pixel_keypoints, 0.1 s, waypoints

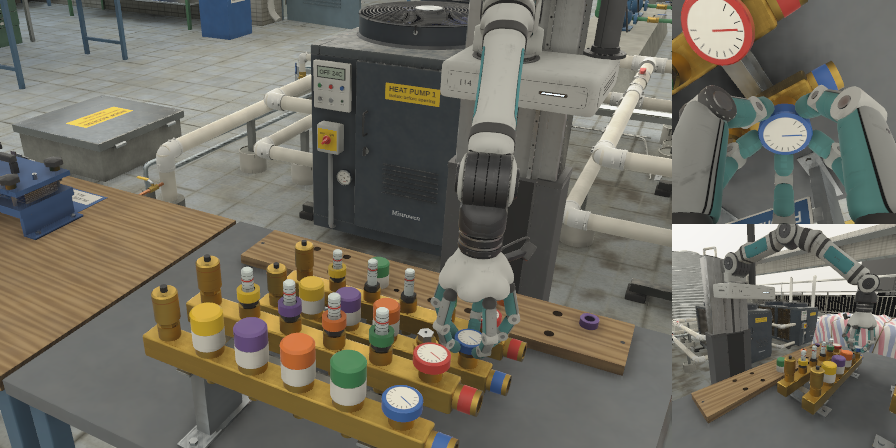R 198 167 984, 0 89 45, -38 42 -82, 40, tips 0 -27 146, 28 -9 146, 17 24 146, -16 22 146, -26 -8 146. Base. Camera 712, 0 -89 -45

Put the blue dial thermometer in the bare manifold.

R639569504635659498628685510t500511495i485506493m491486493r510486492l513505493 B500501500
